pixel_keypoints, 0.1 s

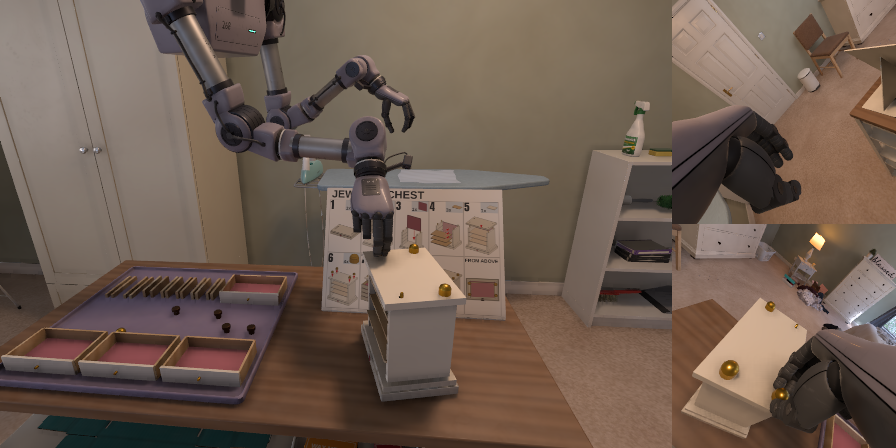R 88 45 742, 3 93 36, 1 36 -93, 11, tips 15 34 124, 21 59 125, 5 61 124, -12 42 56, -28 39 51. L 200 -309 1221, 14 92 37, -92 -2 40, 25, tips 15 -27 124, 22 -67 125, 5 -66 125, -13 -67 122, -32 -68 110. Base. Camera 1329, -2 -94 -35

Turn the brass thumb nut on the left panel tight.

R545444499545530489541536506t502513496i499492497m500493497r500499500l500500500 L557298500552357501568355498t500500500i500500501m500500500r500500500l500500500 B500500500
